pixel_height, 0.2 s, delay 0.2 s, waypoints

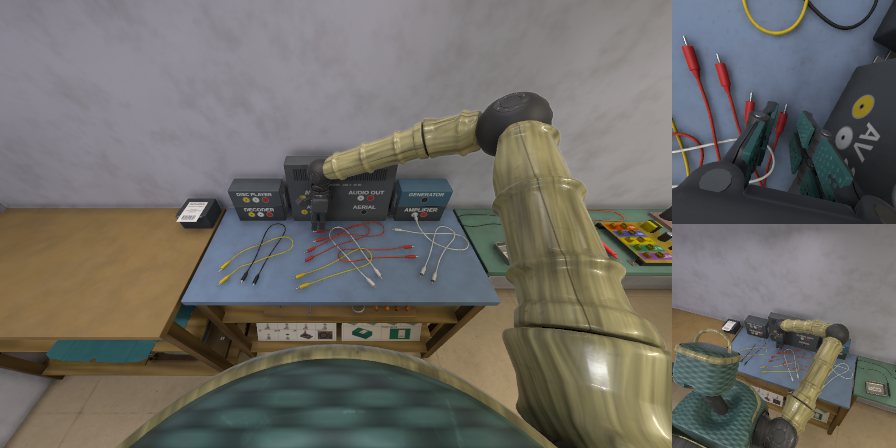R -71 630 616, -10 100 -1, -13 0 99, 26. Base. Head 0 46. Camera 682, 0 72 70, 100 0 0

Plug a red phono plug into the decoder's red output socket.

R320227020500504500500 B500500500 E498499
